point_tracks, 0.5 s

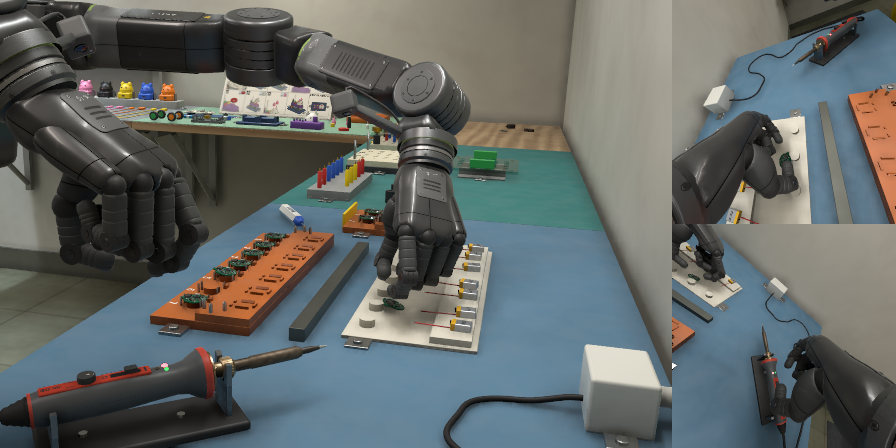R -150 39 536, -3 97 24, 97 8 -22, 15, tips 17 26 107, 18 68 108, 6 43 74, -10 40 66, -22 39 60. L 55 72 784, -28 92 27, -15 -32 93, 17, tips 17 -24 106, 17 -70 108, 7 -44 74, -9 -40 66, -22 -39 60. Base. Camera 1066, 3 -97 -25
0: (121.3, 111.2, 0.506)
1: (106.9, 274.8, 0.539)
2: (150.4, 279.5, 0.532)
3: (0.017, 0.026, 0.107)
4: (0.018, 0.068, 0.108)
5: (0.006, 0.043, 0.074)
6: (-0.010, 0.040, 0.066)
7: (-0.022, 0.039, 0.060)
10: (422.0, 185.0, 0.751)
11: (382.7, 283.1, 0.802)
12: (390.2, 297.5, 0.767)
13: (0.017, -0.024, 0.106)
14: (0.017, -0.070, 0.108)
15: (0.007, -0.044, 0.074)
16: (-0.009, -0.040, 0.066)
17: (-0.022, -0.039, 0.060)
base: (0.000, 0.000, 0.000)

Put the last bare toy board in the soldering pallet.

0: (121.3, 111.3, 0.506)
1: (106.8, 274.9, 0.539)
2: (150.6, 279.6, 0.532)
7: (-0.021, 0.039, 0.059)
10: (426.1, 192.3, 0.758)
11: (393.6, 290.9, 0.809)
12: (398.3, 304.6, 0.773)
